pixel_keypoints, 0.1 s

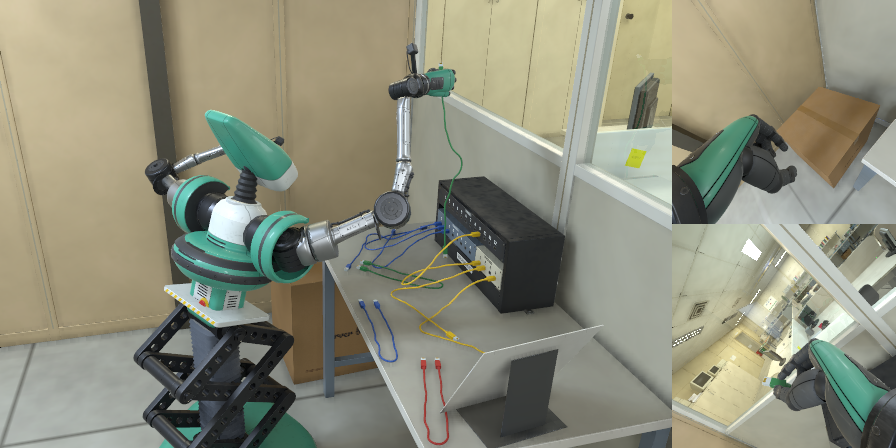R 310 -447 1844, 13 -39 91, 99 5 -12, 2, tips 14 35 125, 16 57 126, 6 45 63, -10 43 56, -22 41 51. L -233 -158 2340, 22 90 38, -10 41 -91, 14, tips 15 -27 124, 15 -68 126, 6 -43 74, -10 -40 66, -21 -39 59. Base. Camera 1776, 0 -91 -41

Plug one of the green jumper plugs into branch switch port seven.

R605283500601272500605272500t505525490i505474488m500500500r500500500l501499501 L429390500436439498438432502t500500500i500500500m500500500r500500500l500500500
